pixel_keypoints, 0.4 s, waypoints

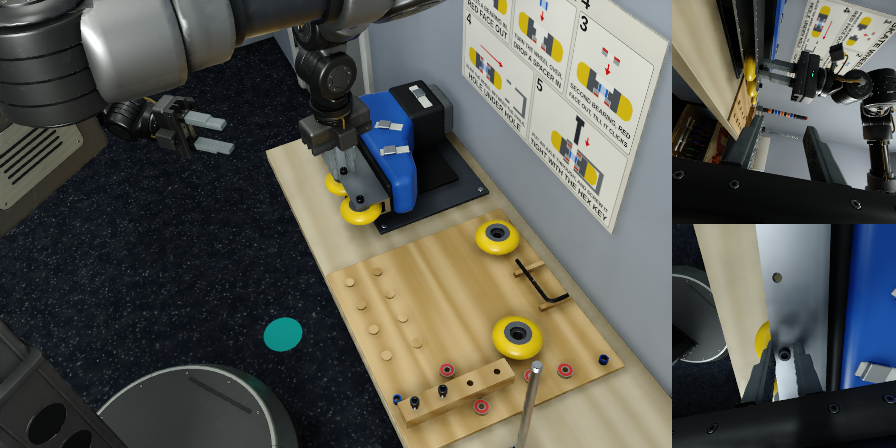R 12 -99 1129, 13 66 74, 87 -44 23, 21. L -202 -156 1145, 91 22 -35, -13 -65 -75, 46. Camera 1605, -13 -66 -74

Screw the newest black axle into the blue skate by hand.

R497335500502422498510406502 L331351500
